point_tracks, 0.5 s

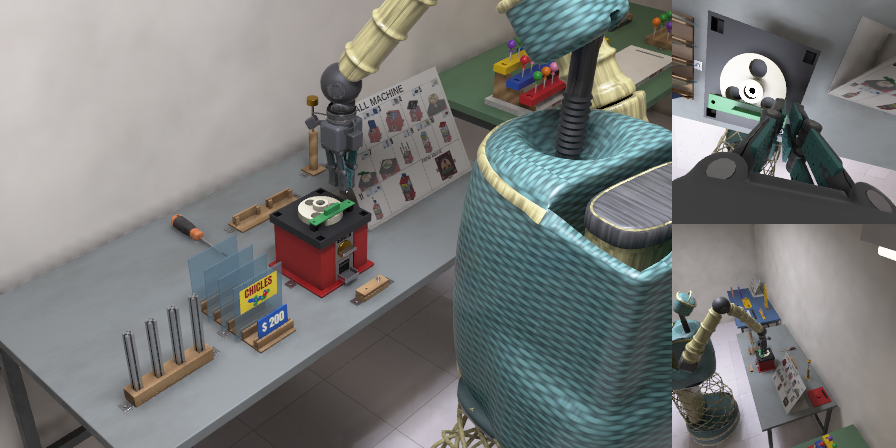R 13 -100 1911, 1 83 56, 69 -41 60, 8. Base. Camera 1191, 0 -83 -55
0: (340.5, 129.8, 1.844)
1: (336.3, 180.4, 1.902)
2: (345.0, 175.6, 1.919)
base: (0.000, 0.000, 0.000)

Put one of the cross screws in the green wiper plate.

0: (340.3, 136.7, 1.858)
1: (337.1, 186.1, 1.918)
2: (343.4, 182.7, 1.931)
